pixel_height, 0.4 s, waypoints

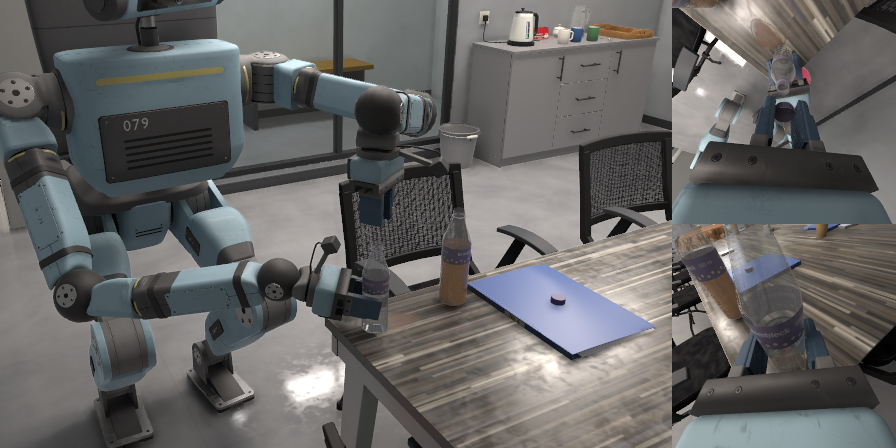R 70 595 1023, 98 17 -12, -12 0 -99, 44. L 68 430 1023, 0 100 0, -50 0 -87, 22. Camera 650, 0 40 92, 100 0 0

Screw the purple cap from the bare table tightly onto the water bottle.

R374300055500500500496 L375215217500490500490
